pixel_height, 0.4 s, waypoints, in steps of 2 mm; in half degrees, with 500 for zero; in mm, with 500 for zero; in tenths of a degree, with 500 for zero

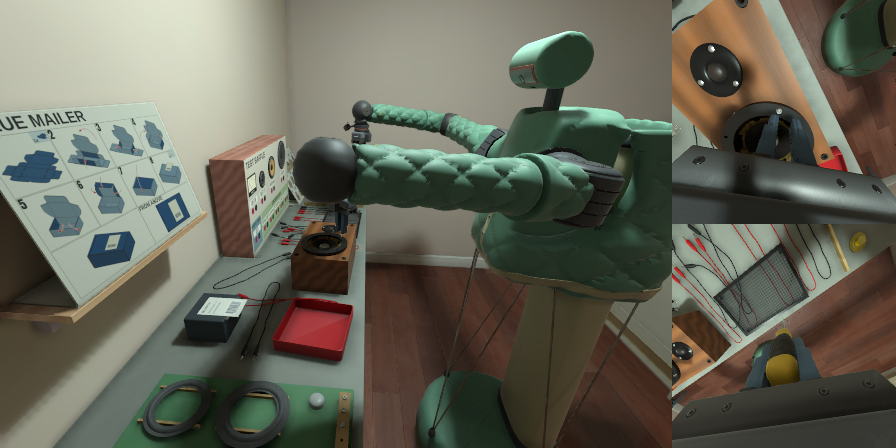R 116 306 1484, 0 100 -1, 46 1 89, 29. L 23 463 1029, 0 100 0, 64 0 -77, 17. Base. Camera 1443, 0 40 92, 100 -1 0

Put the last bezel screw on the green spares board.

R359157569500500500490 L340226490501500500500 B500500500
